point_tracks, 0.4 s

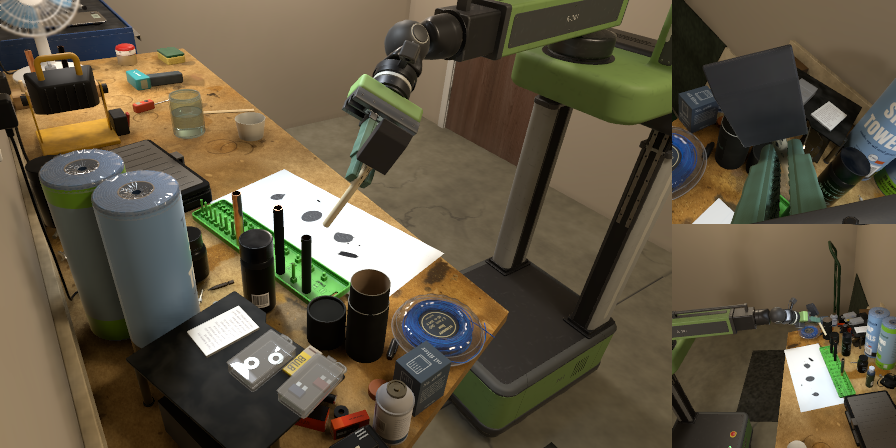R 34 -71 734, -32 87 -38, -85 -44 -29, 10. Camera 572, 3 -82 -57
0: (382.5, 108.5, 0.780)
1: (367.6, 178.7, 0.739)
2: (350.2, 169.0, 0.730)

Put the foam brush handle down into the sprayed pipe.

0: (363.1, 111.8, 0.769)
1: (344.5, 182.3, 0.728)
2: (332.5, 175.9, 0.723)
